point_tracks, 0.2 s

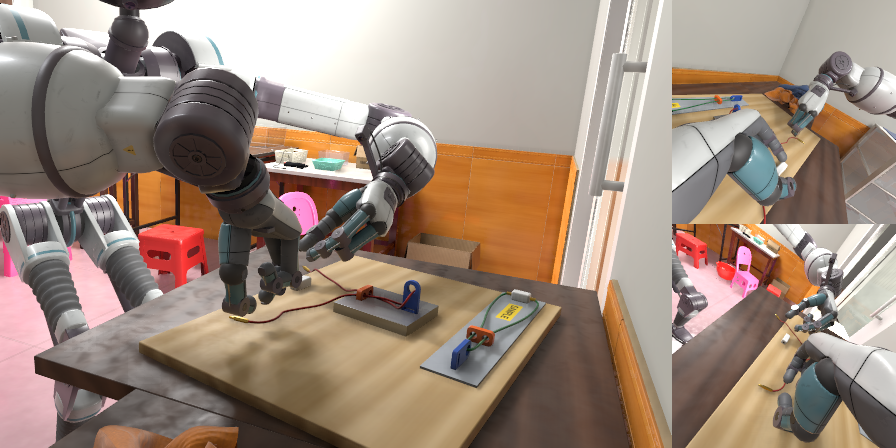R -93 103 655, -6 97 23, 49 -17 86, 8, tips 24 38 133, 26 78 136, 9 54 92. L -34 35 821, -82 55 -14, -32 -25 91, 16, tips 21 -32 153, 23 -82 155, 8 -54 93. Base. Camera 1078, 6 -97 -24
0: (261.7, 211.1, 0.627)
1: (251.4, 311.2, 0.643)
2: (265.3, 304.1, 0.667)
3: (0.024, 0.038, 0.133)
4: (0.026, 0.078, 0.136)
5: (0.009, 0.054, 0.092)
10: (376.9, 203.3, 0.837)
11: (309.4, 243.0, 0.837)
12: (316.0, 249.8, 0.804)
13: (0.021, -0.032, 0.153)
14: (0.023, -0.082, 0.155)
15: (0.008, -0.054, 0.093)
base: (0.000, 0.000, 0.000)

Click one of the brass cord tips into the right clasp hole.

0: (261.6, 211.0, 0.627)
1: (251.3, 311.2, 0.643)
2: (265.3, 304.1, 0.667)
3: (0.024, 0.037, 0.133)
10: (375.4, 208.6, 0.837)
11: (307.9, 248.3, 0.837)
12: (314.4, 255.3, 0.804)
13: (0.021, -0.033, 0.153)
14: (0.023, -0.083, 0.155)
